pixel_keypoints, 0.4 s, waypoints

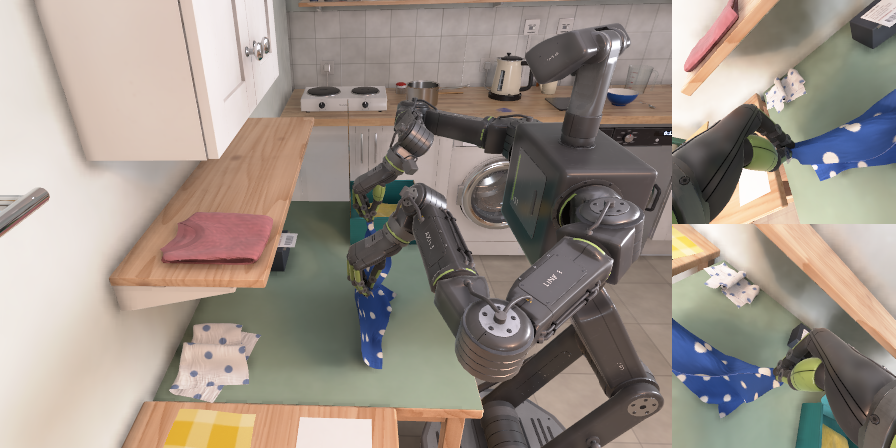R 81 -18 1116, 2 87 50, -100 -1 6, 0, tips 13 43 125, 21 46 124, 4 50 127, -13 47 122, -28 49 109. L 65 126 945, 4 86 51, 100 -1 -5, 0, tips 12 -42 124, 22 -51 126, 6 -50 125, -13 -47 122, -28 -49 110. Base. Camera 1625, -3 -86 -51

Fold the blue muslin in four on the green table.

R522434512526500511518500511t507541477i497480489m501486492r500499500l500501500 L518529515522599514513599514t508463479i496524488m500511494r500500500l500500500 B500500500
